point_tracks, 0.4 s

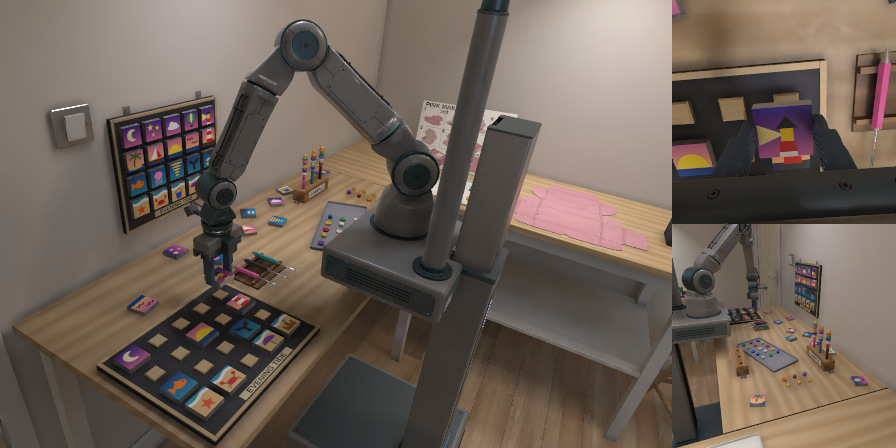R -282 121 1087, -10 87 49, 48 -38 79, 49. Base. Camera 1536, 9 -87 -48
0: (216.5, 230.2, 1.029)
1: (207.8, 280.2, 1.060)
2: (227.6, 266.6, 1.114)
base: (0.000, 0.000, 0.000)

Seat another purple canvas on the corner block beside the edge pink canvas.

0: (217.0, 233.9, 1.035)
1: (209.2, 282.8, 1.068)
2: (227.2, 270.3, 1.118)
